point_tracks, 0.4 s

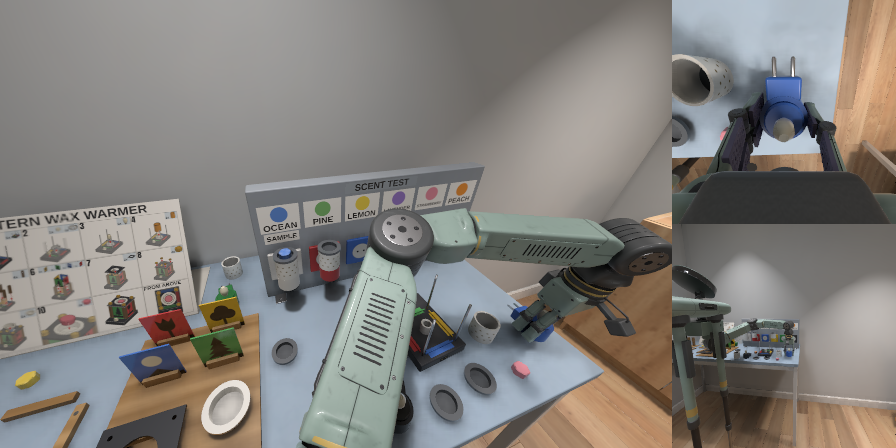R 452 229 505, -3 79 62, 97 -13 22, 50. Base. Camera 500, 0 -86 -51
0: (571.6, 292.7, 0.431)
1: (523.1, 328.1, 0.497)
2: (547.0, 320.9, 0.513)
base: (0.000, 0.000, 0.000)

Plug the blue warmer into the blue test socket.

0: (548.4, 256.9, 0.412)
1: (502.6, 298.1, 0.479)
2: (524.4, 292.1, 0.493)
